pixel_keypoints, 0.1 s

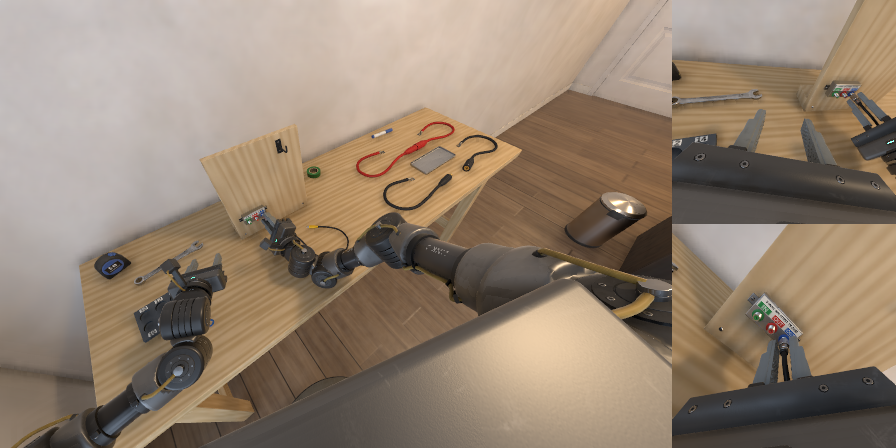R -231 -17 789, -63 -60 49, 39 -79 -46, 16. L -354 102 649, -29 -40 87, 95 -25 20, 50. Base. Camera 1533, 0 -64 -77

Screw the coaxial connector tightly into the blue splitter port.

R449525501428495493433486507 L361596500384549500357560500 B500500500
